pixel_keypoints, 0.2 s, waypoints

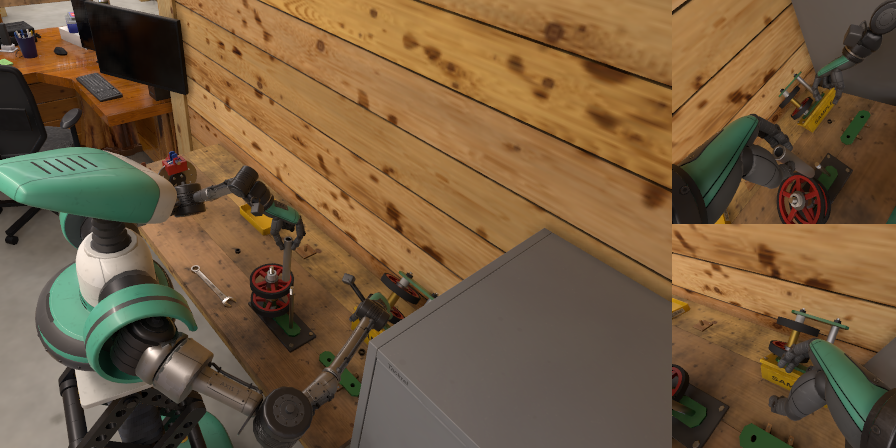R 68 244 1354, -42 44 79, 70 -39 60, 44, tips 15 17 124, 24 76 126, 6 76 125, -10 40 66, -21 39 59. L -132 57 1337, -4 85 52, -96 11 -25, 14, tips 15 -33 124, 24 -61 125, 6 -63 125, -10 -43 55, -22 -42 51. Base. Camera 1218, 7 -78 -62

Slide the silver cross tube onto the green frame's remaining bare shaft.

R545609500514640498532621502t500499500m500500500r500500500l500500500 L454479495451537496458536494t501482494i498508498m500510495r500500500l501501500 B500499500
